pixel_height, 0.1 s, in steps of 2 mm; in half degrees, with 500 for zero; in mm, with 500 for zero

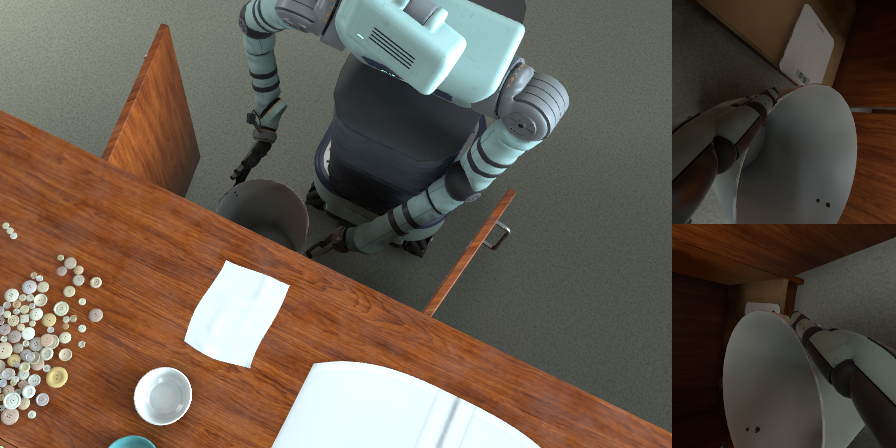R -92 1758 774, 22 -10 -97, -61 76 -22, 27, tips 47 87 62, 24 121 81, 8 133 79. L 5 1754 633, -87 0 49, 26 -85 46, 28, tips 47 -87 63, 24 -122 79, 8 -134 79. Camera 2067, 6 93 35, 100 -6 0

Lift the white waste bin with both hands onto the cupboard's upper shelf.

R258183159496498501486t500500500i497500498m493493509 L293231161501502504485t500500500i497503503m494510512
